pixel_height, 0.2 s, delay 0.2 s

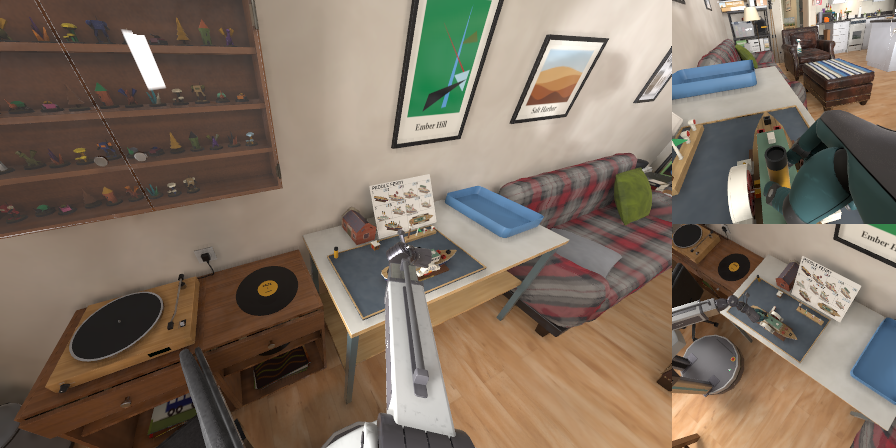R 357 682 719, 11 72 68, 99 -3 -13, 0, tips 19 35 121, 16 63 122, 7 32 70, -8 29 64, -17 31 56. Base. Camera 811, 0 58 81, 100 0 0

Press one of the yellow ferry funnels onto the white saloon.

R417253131500500501500t501499500i500501500m500500500r500500501l501500501 B500500500
